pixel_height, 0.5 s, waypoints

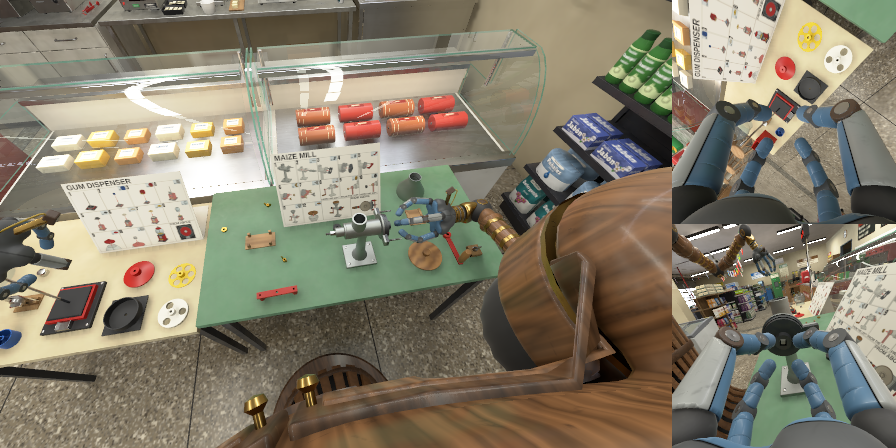R 225 711 495, -98 -1 -18, -10 85 52, 42, tips 0 -31 179, 31 0 179, 0 31 179, -31 0 179. L -666 516 254, -32 91 28, 94 34 -3, 56, tips 0 38 179, 37 0 179, 0 -38 179, -37 0 179. Base. Camera 901, 0 82 57, 100 0 0

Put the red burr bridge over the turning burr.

R406218205509500500519t500488500i511500500m500511500r489500500 L035260385500500500501t500500500i500500500m500500500r500500500 B500500500
